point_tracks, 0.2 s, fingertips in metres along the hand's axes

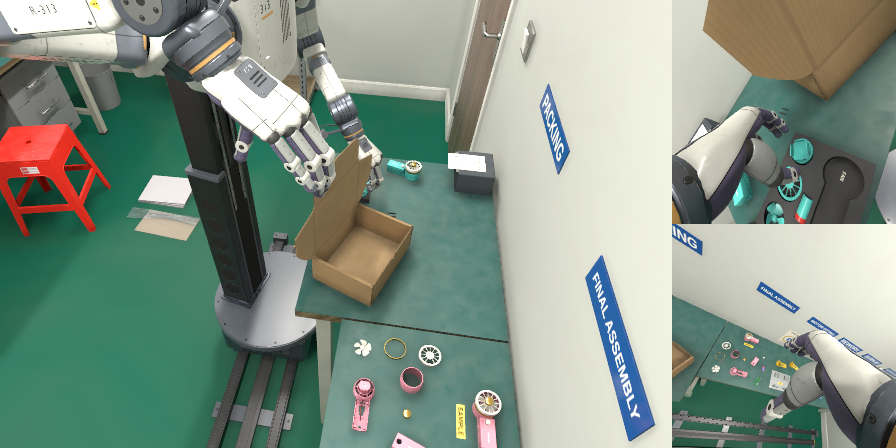R -66 -74 557, -1 68 73, 93 27 -24, 96, tips 15 -12 123, 21 106 124, 4 106 125, -13 107 122, -28 104 102. L 83 -131 1361, 0 68 73, -71 -52 48, 56, tips 15 -12 124, 24 -84 125, 6 -83 125, -10 -41 64, -21 -39 59. Base. Camera 965, 1 -68 -73
0: (272.3, 74.0, 0.469)
1: (240.5, 152.5, 0.571)
2: (324.9, 174.5, 0.543)
3 thumb: (0.015, -0.012, 0.123)
4 index: (0.021, 0.106, 0.124)
5 middle: (0.004, 0.106, 0.125)
6 ring: (-0.013, 0.107, 0.122)
7 little: (-0.028, 0.104, 0.102)
10: (364.2, 148.2, 1.273)
11: (353.3, 174.0, 1.379)
12: (371.8, 185.9, 1.342)
13 thumb: (0.015, -0.012, 0.124)
14 index: (0.024, -0.084, 0.125)
15 middle: (0.006, -0.083, 0.125)
16 ring: (-0.010, -0.041, 0.064)
17 little: (-0.021, -0.039, 0.059)
base: (0.000, 0.000, 0.000)

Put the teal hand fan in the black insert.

0: (273.2, 73.7, 0.469)
1: (241.2, 152.1, 0.571)
2: (325.6, 174.2, 0.543)
10: (375.3, 138.8, 1.278)
11: (363.7, 164.2, 1.388)
12: (382.3, 178.0, 1.344)
13 thumb: (0.015, -0.008, 0.124)
14 index: (0.024, -0.086, 0.125)
15 middle: (0.006, -0.086, 0.125)
16 ring: (-0.010, -0.041, 0.065)
